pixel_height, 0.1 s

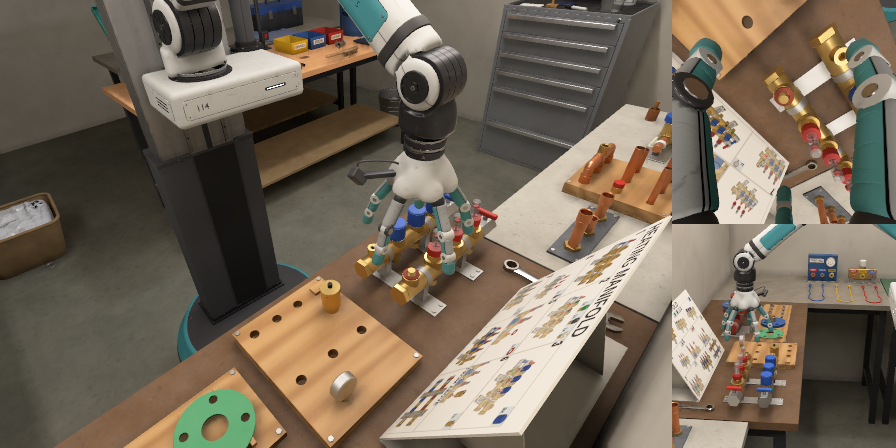R 114 416 510, 0 100 0, 76 0 65, 158, tips 0 -90 147, 86 -28 147, 53 72 147, -52 72 147, -87 -28 147. Base. Camera 585, -3 61 79, 100 5 0

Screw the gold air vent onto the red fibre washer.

R415231169497499498500t500506500i498500499m499499499r500500499l503501500 B500500500
